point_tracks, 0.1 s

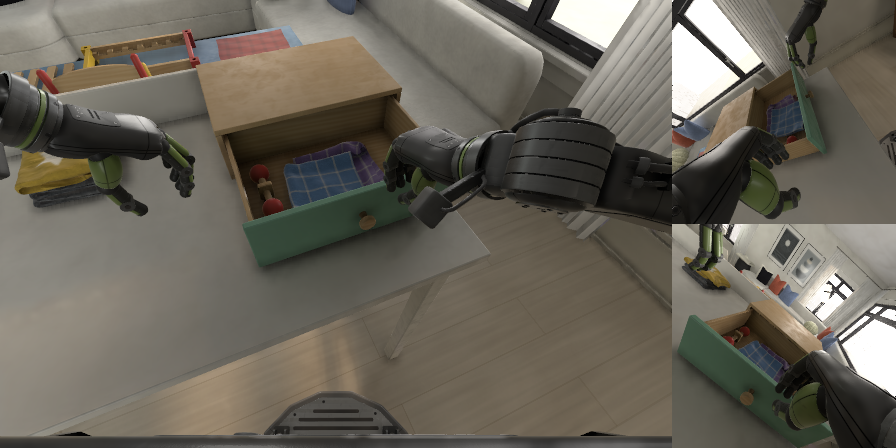R 93 -50 460, -11 40 91, -46 -83 31, 8, tips 15 35 124, 21 58 125, 4 59 125, -13 59 122, -28 61 109. L -231 -36 417, -2 60 80, -77 50 -39, 42, tips 15 -19 124, 21 -75 125, 4 -75 126, -13 -76 122, -28 -77 109. Base. Head 0 54. Camera 1378, 0 -59 -81
0: (430.7, 135.3, 0.351)
1: (403.9, 196.8, 0.456)
2: (393.8, 181.3, 0.464)
3: (0.015, 0.035, 0.124)
4: (0.021, 0.058, 0.125)
5: (0.004, 0.059, 0.125)
6: (-0.013, 0.059, 0.122)
7: (-0.028, 0.061, 0.109)
10: (110.6, 116.7, 0.321)
11: (136.6, 206.8, 0.405)
12: (182.9, 185.1, 0.429)
13: (0.015, -0.019, 0.124)
14: (0.021, -0.075, 0.125)
15: (0.004, -0.075, 0.126)
16: (-0.013, -0.076, 0.122)
17: (-0.028, -0.077, 0.109)
base: (0.000, 0.000, 0.000)
head: (0.000, 0.942)

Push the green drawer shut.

0: (430.9, 135.3, 0.351)
1: (403.9, 196.8, 0.456)
2: (393.8, 181.3, 0.464)
3: (0.015, 0.035, 0.125)
6: (-0.013, 0.058, 0.122)
10: (54.2, 137.3, 0.302)
11: (97.2, 228.3, 0.386)
12: (145.8, 201.1, 0.412)
13: (0.015, -0.018, 0.124)
15: (0.004, -0.076, 0.125)
17: (-0.028, -0.078, 0.109)
